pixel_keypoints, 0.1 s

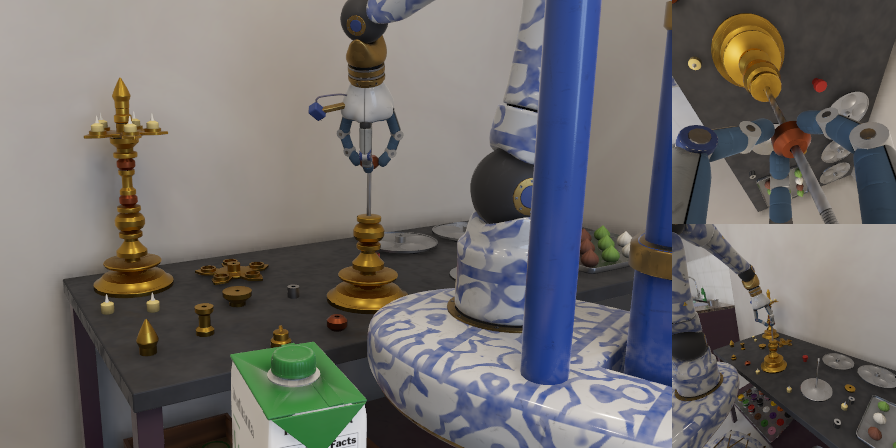R 58 -109 1231, 6 82 57, 15 -57 81, 26, tips 0 -18 144, 22 8 145, -21 7 145. Base. Camera 443, 0 -97 -24

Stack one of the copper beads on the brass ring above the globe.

R530347503531445512533429502t500501500i490499497m509499497 B500500500
